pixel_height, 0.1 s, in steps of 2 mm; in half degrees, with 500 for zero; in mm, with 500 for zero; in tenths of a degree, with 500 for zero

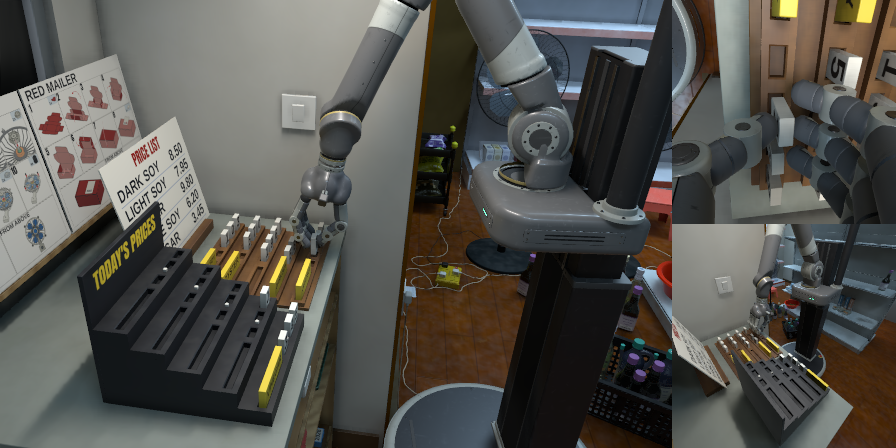R -25 622 1141, -17 98 2, -98 -17 13, 9, tips 0 -17 176, 30 14 178, 0 16 178, -30 14 178. Base. Camera 1541, 2 46 89, 100 -4 0

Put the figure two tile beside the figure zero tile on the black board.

R313229469500500500491t500502499i500500500m500496499r500500500 B500500500
